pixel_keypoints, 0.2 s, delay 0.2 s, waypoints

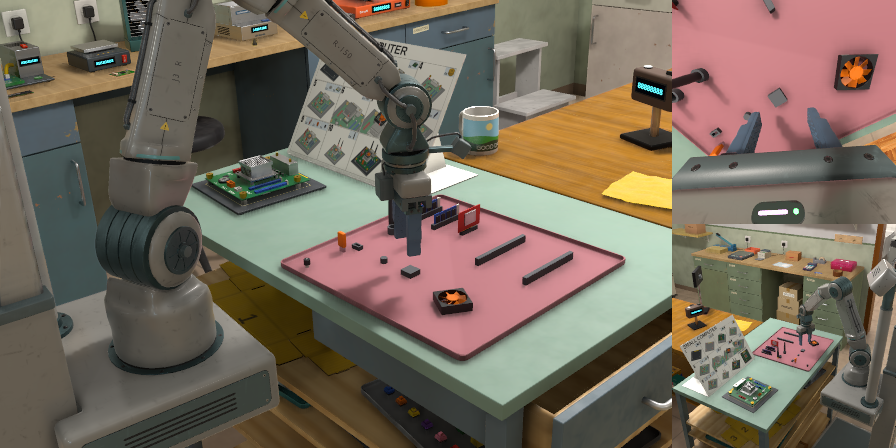R 112 24 1276, 6 91 42, 22 39 -89, 57. Base. Camera 626, -6 -91 -41

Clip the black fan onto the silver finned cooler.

R615475438606567444623605437 B500500500
